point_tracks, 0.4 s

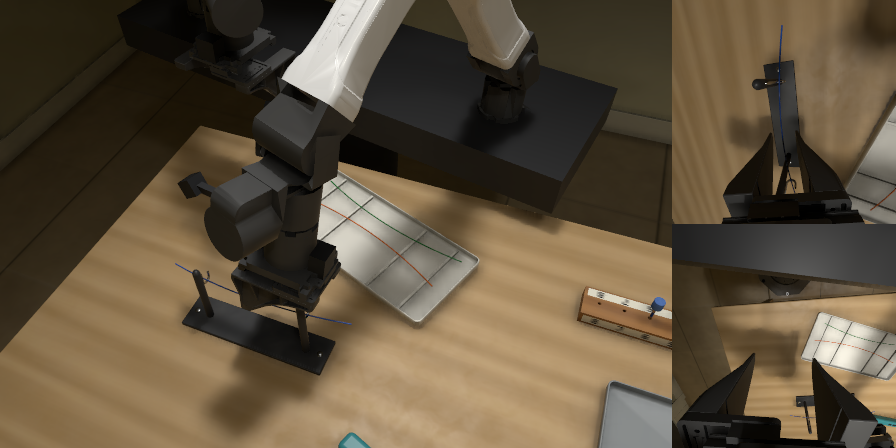R -107 -201 875, 2 69 72, 84 38 -39, 75. L -101 85 747, -11 76 64, 41 -55 72, 30. Camera 683, -4 -67 -74
0: (249.6, 2.4, 0.788)
1: (234.2, 72.7, 0.894)
2: (286.6, 92.2, 0.856)
10: (254.5, 217.8, 0.670)
11: (262.5, 280.1, 0.765)
12: (241.6, 306.2, 0.729)

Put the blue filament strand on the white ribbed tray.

10: (254.1, 218.0, 0.670)
11: (255.6, 288.2, 0.754)
12: (247.2, 298.6, 0.739)
